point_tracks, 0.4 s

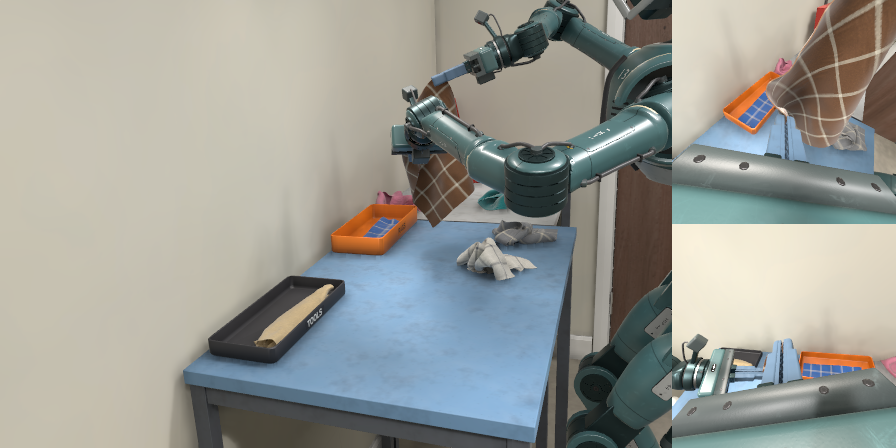R 220 -312 1395, -91 37 17, 7 -29 96, 2. L 166 -144 1357, 1 23 97, 100 -3 -1, 2. Base. Camera 499, -7 -96 -28
0: (489.8, 55.9, 1.374)
1: (437.3, 79.1, 1.385)
2: (436.4, 78.4, 1.405)
10: (420.2, 134.0, 1.240)
11: (418.9, 154.4, 1.357)
12: (408.5, 154.7, 1.357)
base: (0.000, 0.000, 0.000)

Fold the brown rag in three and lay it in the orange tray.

0: (489.3, 63.2, 1.426)
1: (442.8, 85.9, 1.408)
2: (439.5, 85.4, 1.427)
10: (407.3, 100.1, 1.218)
11: (415.9, 136.5, 1.321)
12: (406.1, 136.7, 1.325)
